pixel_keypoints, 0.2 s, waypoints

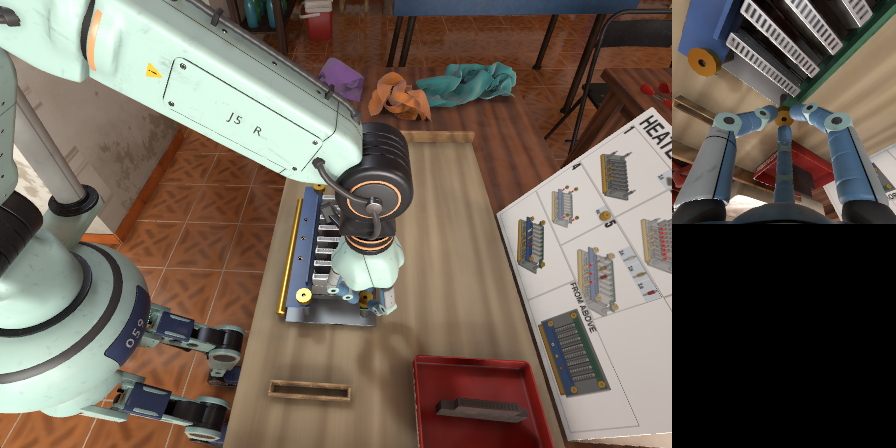R 45 111 518, 3 64 77, 99 -10 4, 18, tips 0 -17 147, 15 8 146, -15 9 146. Base. Camera 566, -3 -63 -77

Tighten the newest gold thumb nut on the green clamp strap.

R531539499523597512534612487t500508496i487496494m509492494 B500500500
